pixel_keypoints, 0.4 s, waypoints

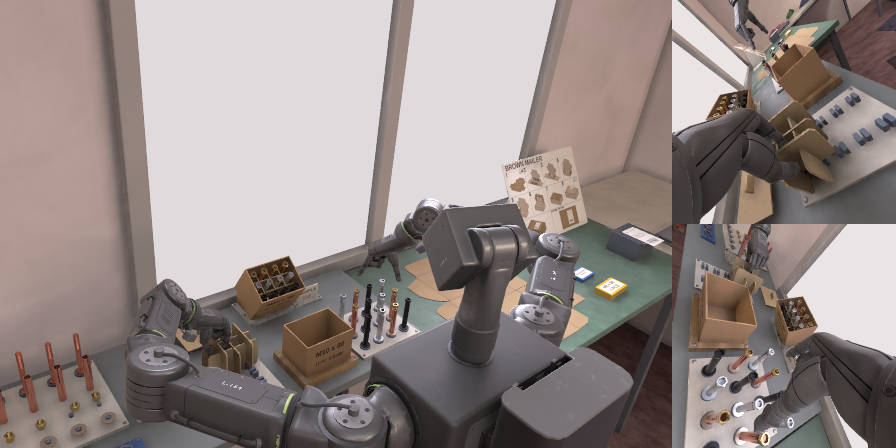R 106 127 1457, -8 88 47, -99 -13 8, 60, tips 13 -11 103, 13 88 104, 5 37 62, -9 34 56, -18 33 50. L -265 275 1307, -1 86 52, -74 34 -58, 11, tips 12 -22 105, 13 -56 105, 6 -37 62, -9 -34 55, -18 -34 49. Base. Camera 952, 8 -88 -46

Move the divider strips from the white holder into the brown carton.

R547512500556578501528572500t500500500i500501500m500500500r500500500l500500500 L378609495372680490391666498t500511500i500488500m500500500r500500500l500500500 B500500500
